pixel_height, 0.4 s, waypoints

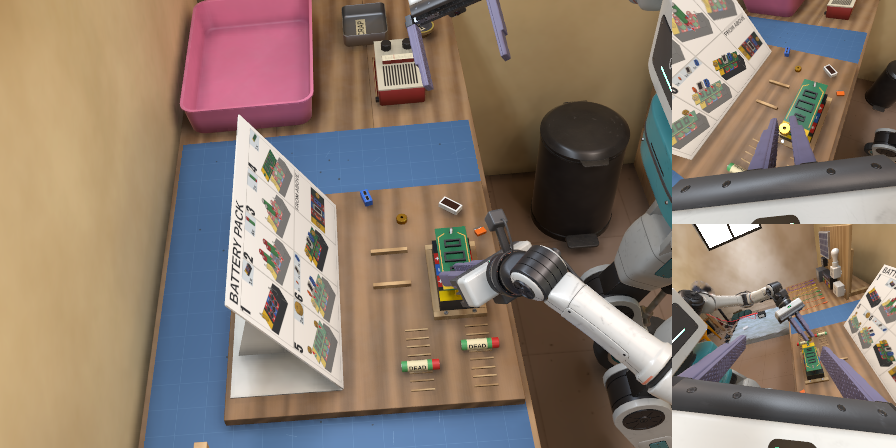R 136 902 1134, 13 41 -90, -91 42 6, 128. L 96 1130 872, -39 72 58, 83 1 55, 19. Base. Camera 1266, -7 75 66, 100 9 0

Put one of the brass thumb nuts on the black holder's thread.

R464066363500500500500 L459268133501504499481 B500500500
